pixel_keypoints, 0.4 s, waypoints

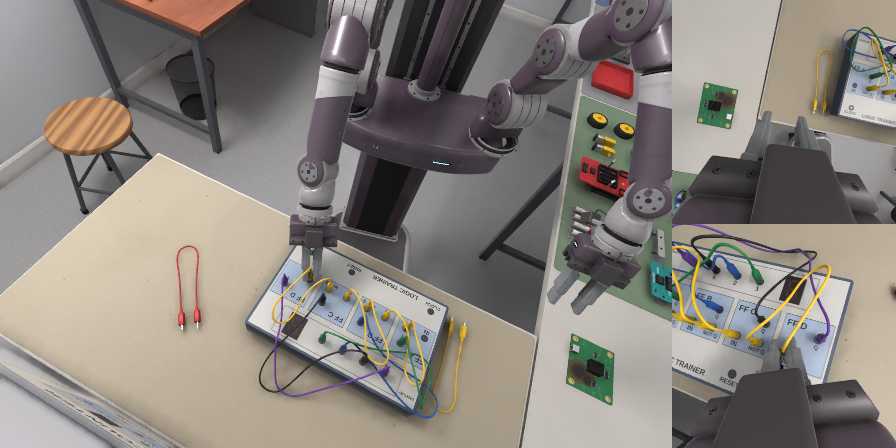R -54 104 796, -9 93 34, -99 -5 -11, 11. L 423 140 696, -28 81 52, -91 -39 12, 35. Base. Camera 806, 12 -55 -83

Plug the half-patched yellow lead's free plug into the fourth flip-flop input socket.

R478495505478574504468573506 L770537499713603500742621500 B500500500
